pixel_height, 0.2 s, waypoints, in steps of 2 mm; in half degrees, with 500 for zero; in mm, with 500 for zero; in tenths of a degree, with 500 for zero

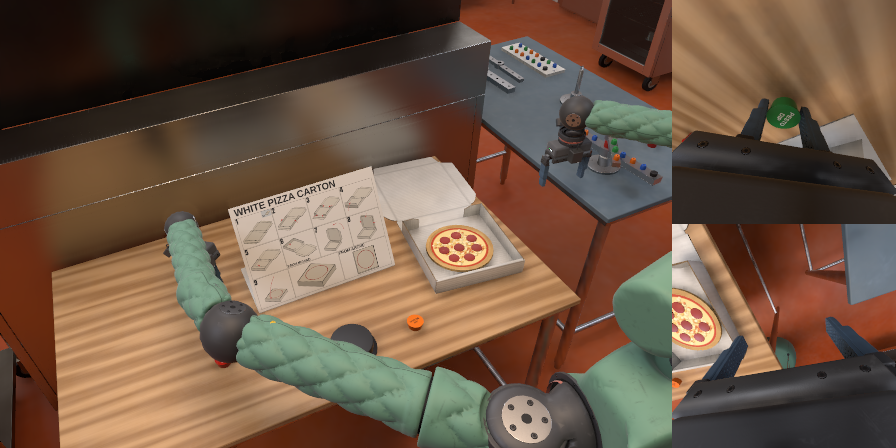R 587 1004 1319, 0 100 0, 96 0 26, 110. L -420 1167 1102, 22 97 -13, 50 0 87, 42. Base. Camera 2023, -4 65 76, 100 6 0

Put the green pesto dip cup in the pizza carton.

R561176510500500500499 L209276448500500500498 B500500500
